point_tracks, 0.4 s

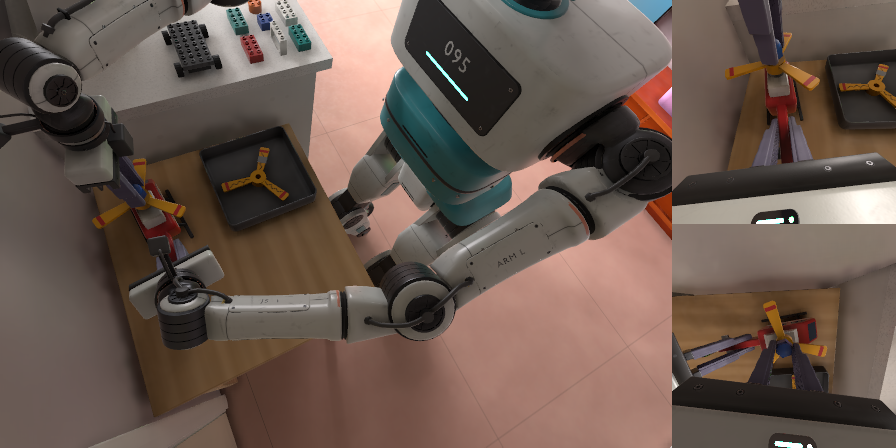R -357 -58 598, -13 39 91, -25 -90 35, 30. L -317 50 651, -48 -28 83, 83 -47 32, 18. Base. Camera 721, 13 -39 -91
0: (100.1, 151.0, 0.489)
1: (134.7, 202.8, 0.590)
2: (133.4, 178.5, 0.607)
10: (176.1, 274.3, 0.551)
11: (180.2, 244.4, 0.657)
12: (161.1, 254.0, 0.645)
base: (0.000, 0.000, 0.000)

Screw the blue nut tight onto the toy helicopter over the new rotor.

0: (99.7, 151.2, 0.489)
1: (129.5, 194.4, 0.594)
2: (138.5, 186.7, 0.602)
10: (176.0, 274.4, 0.551)
11: (175.7, 246.5, 0.654)
12: (165.5, 251.5, 0.647)
